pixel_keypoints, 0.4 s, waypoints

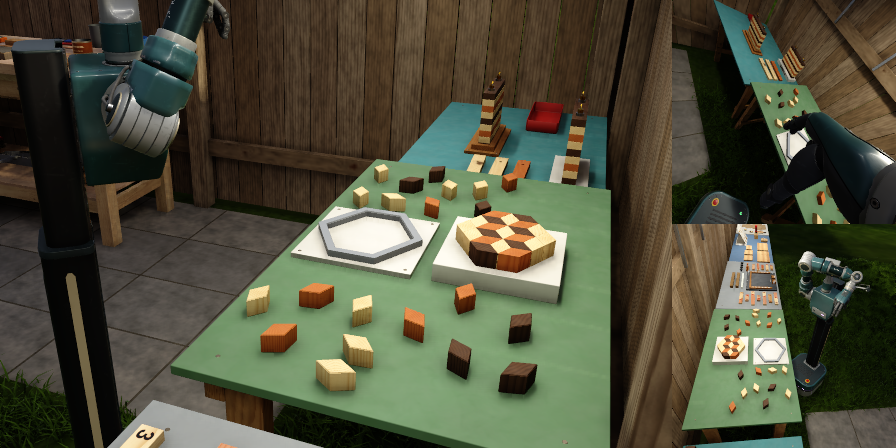R -309 -423 1487, -2 91 41, 94 -13 32, 96, tips 15 -12 123, 23 106 124, 6 106 125, -10 40 66, -21 39 60. Base. Camera 650, 1 -91 -41

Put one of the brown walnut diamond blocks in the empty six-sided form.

R380147500361231502404228497t500515501i500482501m500485500r500500500l500500500
